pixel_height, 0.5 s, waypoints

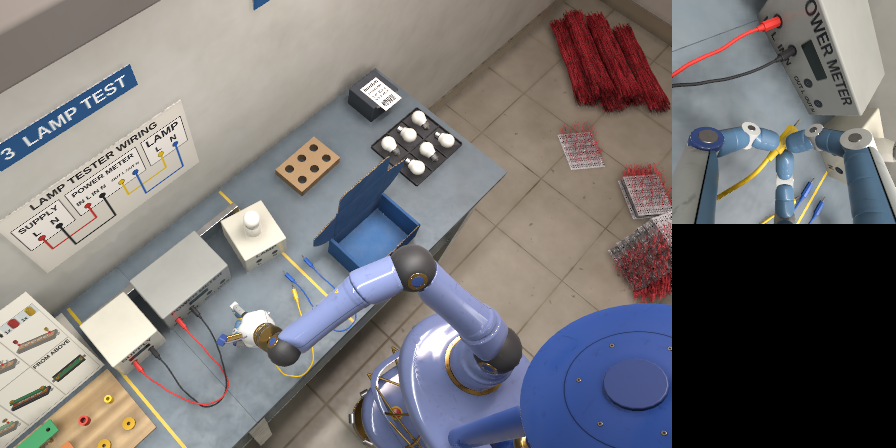R -152 1343 382, -48 74 48, 35 -34 87, 9, tips 0 -14 132, 9 6 131, -11 8 131. Base. Camera 1437, 6 90 44, 100 -7 0

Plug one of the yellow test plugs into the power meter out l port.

R227310052498502499491t500506496i499499499m506493494 B500500500
